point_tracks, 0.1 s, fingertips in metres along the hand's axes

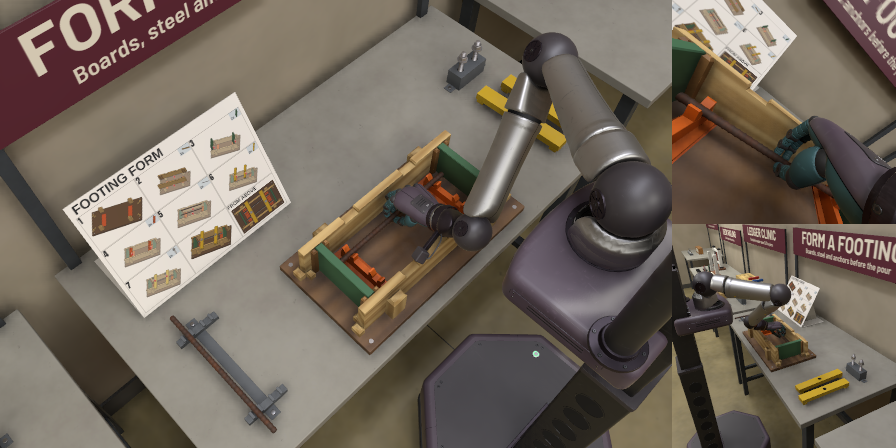R 129 -20 1508, -26 21 94, -63 -77 0, 8, tips 15 35 124, 24 57 126, 6 58 126, -10 43 56, -22 42 51. Base. Camera 2154, -1 -52 -85
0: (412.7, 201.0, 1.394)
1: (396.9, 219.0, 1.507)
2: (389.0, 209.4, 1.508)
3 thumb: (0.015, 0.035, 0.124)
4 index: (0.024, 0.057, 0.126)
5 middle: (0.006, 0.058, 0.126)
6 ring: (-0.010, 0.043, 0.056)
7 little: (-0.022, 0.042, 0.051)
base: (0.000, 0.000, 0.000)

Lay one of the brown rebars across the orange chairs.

0: (412.7, 201.1, 1.395)
1: (397.5, 219.9, 1.508)
2: (388.5, 208.8, 1.508)
3 thumb: (0.015, 0.032, 0.124)
4 index: (0.024, 0.060, 0.126)
5 middle: (0.006, 0.061, 0.126)
